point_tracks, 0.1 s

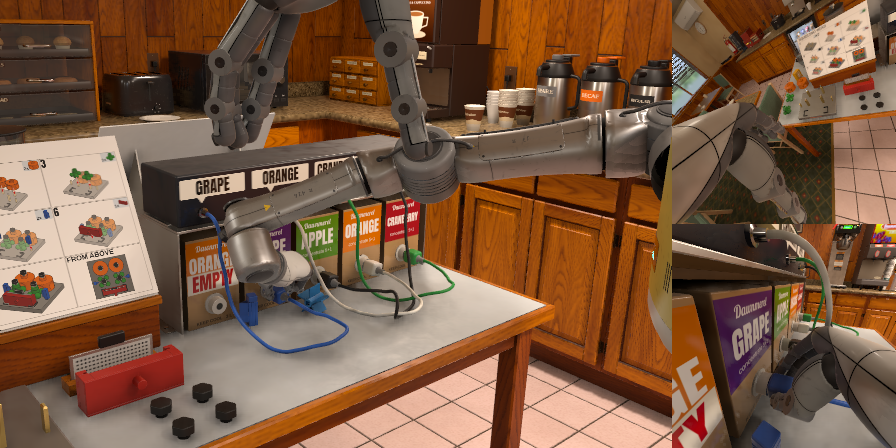R -115 133 1404, -24 62 75, 76 -36 54, 23, tips 15 30 134, 25 70 135, 7 70 135, -11 47 60. L -5 -62 464, -2 96 28, 96 10 -27, 104, tips 9 10 133, 25 -112 135, 7 -113 135, -11 -113 131. Base. Camera 580, 2 -96 -28
0: (289.1, 254.3, 1.314)
1: (269.2, 293.8, 1.392)
2: (286.6, 285.0, 1.415)
3: (0.015, 0.030, 0.134)
4: (0.025, 0.070, 0.135)
5: (0.007, 0.070, 0.135)
6: (-0.011, 0.047, 0.060)
10: (330.6, -64.7, 0.430)
11: (419.7, 135.7, 0.447)
12: (241.5, 124.0, 0.481)
13: (0.009, 0.010, 0.133)
14: (0.025, -0.112, 0.135)
15: (0.007, -0.113, 0.135)
16: (-0.011, -0.113, 0.131)
base: (0.000, 0.000, 0.000)

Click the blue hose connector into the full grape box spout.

0: (287.8, 253.5, 1.319)
1: (270.7, 291.0, 1.401)
2: (282.1, 285.4, 1.417)
3: (0.017, 0.047, 0.129)
4: (0.024, 0.061, 0.133)
5: (0.006, 0.061, 0.132)
6: (-0.011, 0.046, 0.060)
10: (327.1, -63.7, 0.432)
11: (416.4, 135.8, 0.449)
12: (239.0, 124.5, 0.482)
